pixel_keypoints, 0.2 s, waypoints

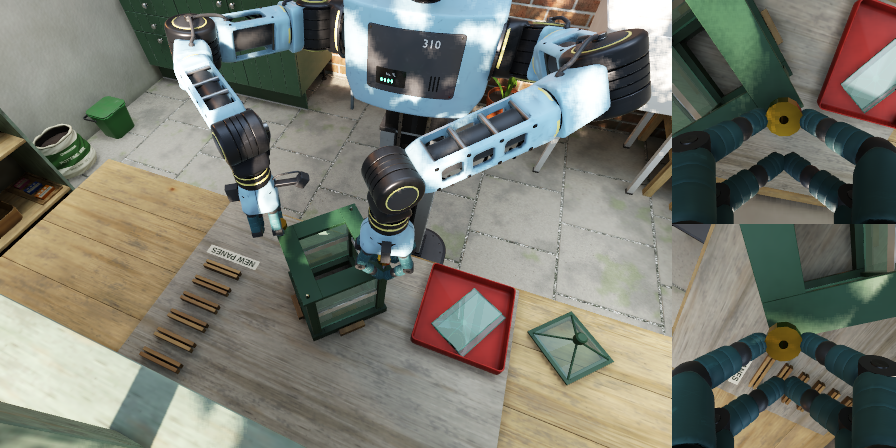R -131 2 719, 5 59 80, 17 79 -59, 20, tips 19 -18 130, 19 18 130, -19 6 126, -19 -6 126. L 85 74 648, 6 59 80, 99 8 -13, 19, tips 18 18 130, 19 -18 131, -19 -6 127, -19 6 126. Camera 810, -5 -59 -80

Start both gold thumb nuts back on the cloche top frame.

R421445514434497506435512519t500511497i500482493m500495498r500505498 L551502505554562506540561502t500489496i500520492m500506497r500494497
